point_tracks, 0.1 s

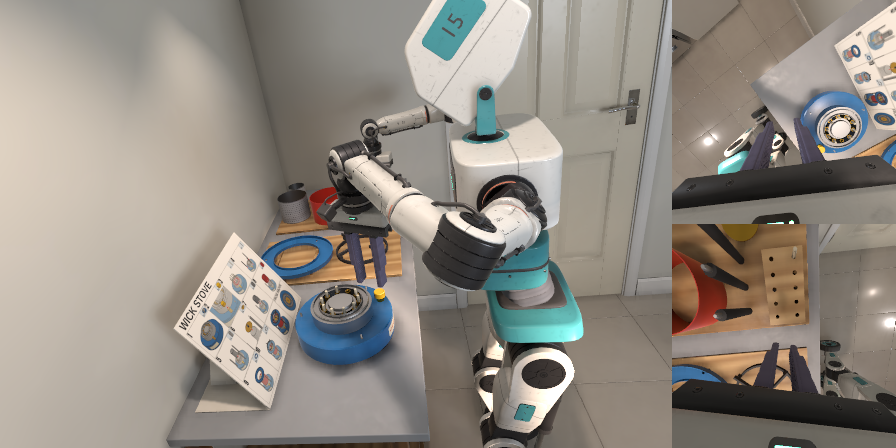R 163 -108 1670, 17 88 45, 93 1 -38, 20. L 73 110 910, 18 87 46, -83 -11 54, 37. Base. Camera 829, -18 -87 -45
0: (373.7, 164.8, 1.616)
1: (372.9, 194.6, 1.678)
2: (383.2, 194.5, 1.663)
10: (361.1, 226.0, 0.855)
11: (358.4, 274.1, 0.925)
12: (382.5, 278.9, 0.894)
base: (0.000, 0.000, 0.000)

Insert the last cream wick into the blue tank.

0: (377.8, 160.4, 1.669)
1: (376.8, 189.4, 1.732)
2: (386.8, 189.2, 1.717)
10: (360.9, 225.8, 0.855)
11: (358.2, 274.0, 0.925)
12: (382.3, 278.8, 0.894)
